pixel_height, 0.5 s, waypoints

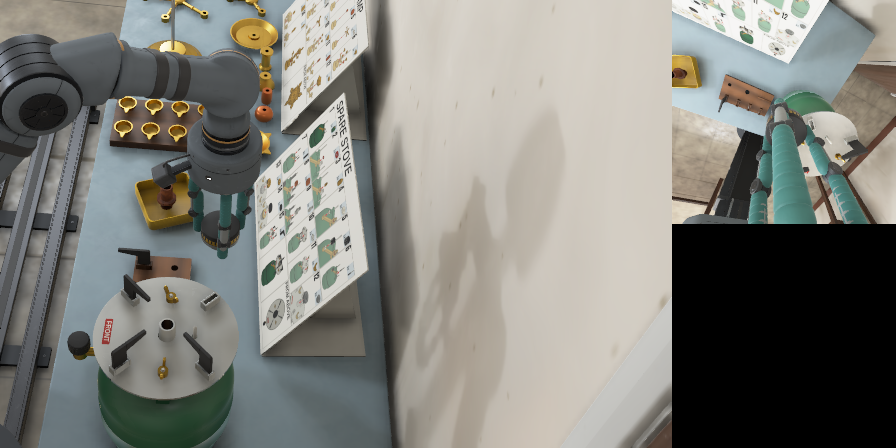R -21 1050 861, 1 100 1, 94 -1 -35, 55. Camera 1391, 11 76 65, 99 -15 0

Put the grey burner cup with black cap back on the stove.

R178268379499477500491
